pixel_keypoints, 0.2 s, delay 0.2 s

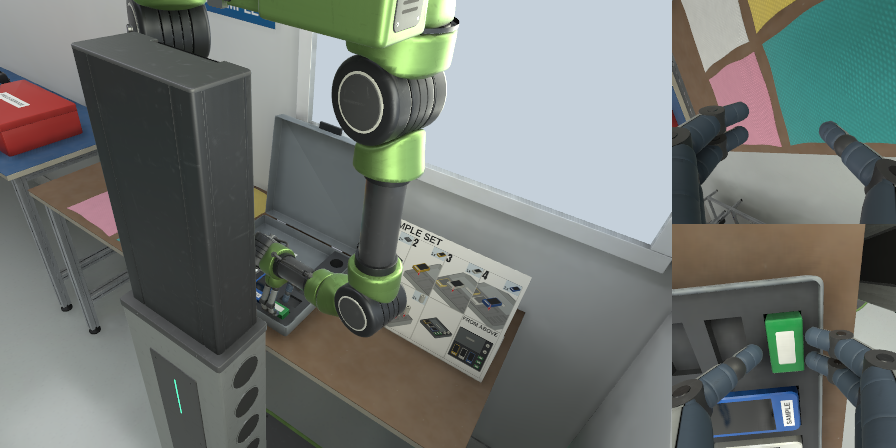R -156 218 1236, -10 82 57, -56 43 -71, 36, tips 0 -27 145, 12 26 146, -12 26 146. L -526 -80 1385, -34 33 88, 34 92 -21, 60, tips 0 39 146, 12 -38 147, -12 -38 147. Base. Camera 982, 9 -80 -59

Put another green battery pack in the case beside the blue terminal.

R453541465461585469443601468t500496501i500504500m500504500 L329436500333475501326444499t500500500i500500500m500500500
